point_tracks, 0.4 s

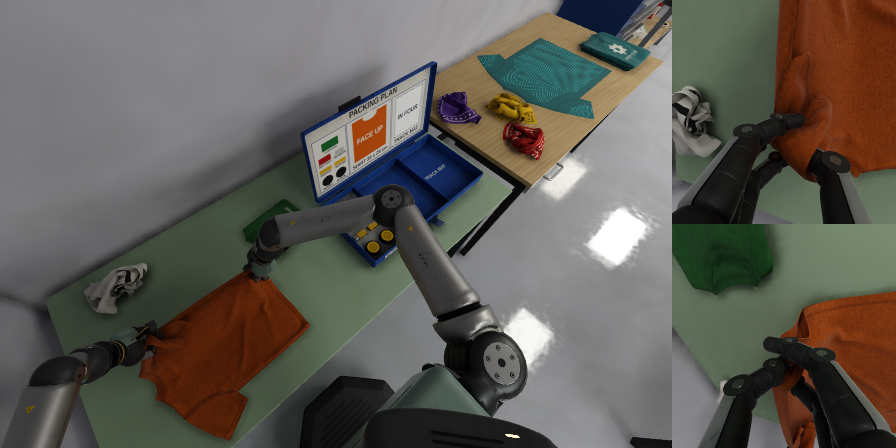R -259 148 980, -37 39 84, 59 80 -12, 0, tips 0 2 143, 23 -12 140, 0 18 150, -23 -6 142. L -524 324 856, -3 14 99, 61 79 -10, 0, tips 0 0 141, 23 12 140, 0 -12 151, -23 12 140. Base. Camera 1053, 3 -52 -85
0: (260.9, 257.8, 0.879)
1: (253.3, 266.2, 0.981)
2: (256.7, 271.3, 0.979)
3: (0.000, 0.002, 0.143)
4: (0.023, -0.012, 0.140)
5: (0.000, 0.018, 0.150)
6: (-0.023, -0.006, 0.142)
10: (121.7, 348.8, 0.737)
11: (152.0, 340.4, 0.855)
12: (148.1, 334.6, 0.857)
13: (0.000, 0.000, 0.141)
14: (0.023, 0.012, 0.140)
15: (0.000, -0.012, 0.151)
16: (-0.023, 0.012, 0.140)
base: (0.000, 0.000, 0.000)

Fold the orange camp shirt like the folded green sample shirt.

0: (260.3, 257.4, 0.888)
1: (252.8, 265.8, 0.990)
2: (256.2, 270.8, 0.988)
3: (0.000, 0.022, 0.130)
5: (0.000, -0.008, 0.139)
6: (-0.023, -0.008, 0.141)
10: (122.7, 347.4, 0.746)
11: (152.4, 339.3, 0.864)
12: (148.6, 333.6, 0.866)
13: (0.000, -0.014, 0.132)
14: (0.023, 0.013, 0.140)
15: (0.000, 0.014, 0.139)
16: (-0.023, 0.013, 0.140)
